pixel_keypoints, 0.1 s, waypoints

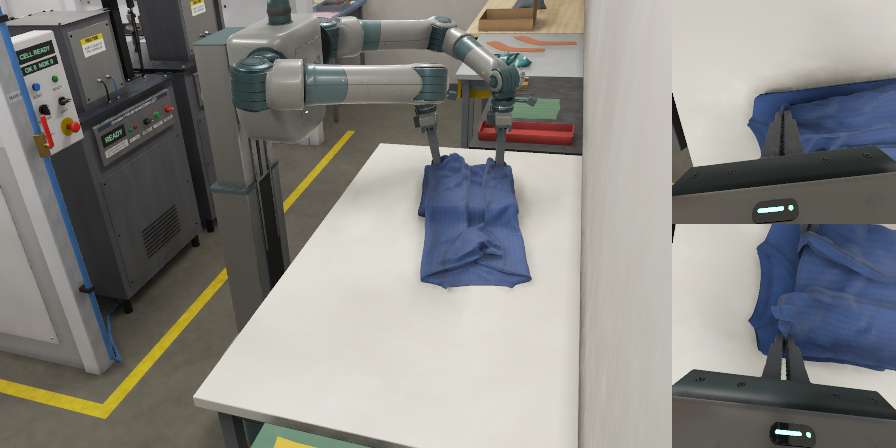R 326 -209 1960, 25 86 44, -16 48 -86, 8. L 516 -201 1915, 7 87 49, -16 49 -86, 3. Base. Camera 1687, -7 -87 -49

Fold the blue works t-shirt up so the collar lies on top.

R592350502599400500599403504 L663350501662407500661400504 B500501500
